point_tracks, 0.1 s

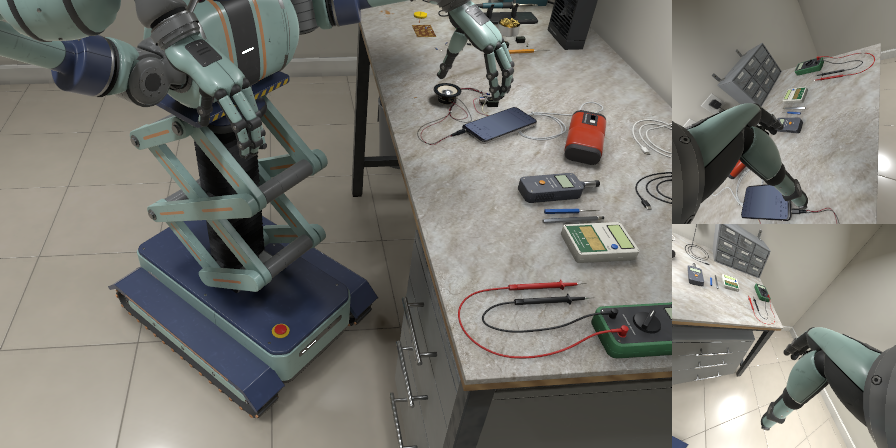R -153 -135 857, 2 76 64, 79 39 -48, 96, tips 15 -9 124, 21 102 125, 4 103 125, -12 103 122. L 245 -259 1092, -2 75 66, -77 -43 47, 96, tips 15 12 123, 21 -106 124, 4 -106 125, -13 -107 122. Camera 975, 2 -75 -66
0: (217.2, 49.9, 0.780)
1: (201.7, 117.1, 0.885)
2: (258.4, 142.2, 0.829)
3: (0.015, -0.009, 0.124)
4: (0.021, 0.102, 0.125)
5: (0.004, 0.103, 0.125)
6: (-0.012, 0.103, 0.122)
10: (480.2, 17.8, 1.013)
11: (441.7, 72.0, 1.119)
12: (496.9, 92.2, 1.064)
13: (0.015, 0.012, 0.123)
14: (0.021, -0.106, 0.124)
15: (0.004, -0.106, 0.125)
16: (-0.013, -0.107, 0.122)

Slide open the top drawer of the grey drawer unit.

0: (200.8, 82.8, 0.809)
1: (195.9, 148.9, 0.909)
2: (243.9, 165.5, 0.861)
3: (0.015, 0.002, 0.124)
4: (0.021, 0.092, 0.125)
5: (0.004, 0.092, 0.125)
6: (-0.012, 0.093, 0.122)
10: (479.5, 17.8, 1.012)
11: (441.1, 72.1, 1.118)
12: (496.4, 92.2, 1.063)
